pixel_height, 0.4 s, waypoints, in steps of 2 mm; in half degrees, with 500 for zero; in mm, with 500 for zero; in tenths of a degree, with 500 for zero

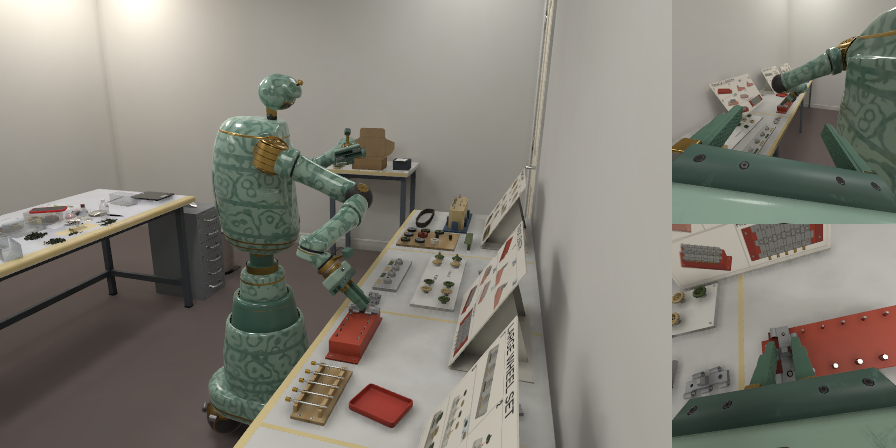R 71 601 1255, 68 69 -23, -32 0 -95, 21. L 49 312 1977, 1 7 -100, -97 25 1, 110. Base. Camera 1469, 0 28 96, 100 1 0

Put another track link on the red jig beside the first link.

R362294446499501499500 L348157579 B500500500
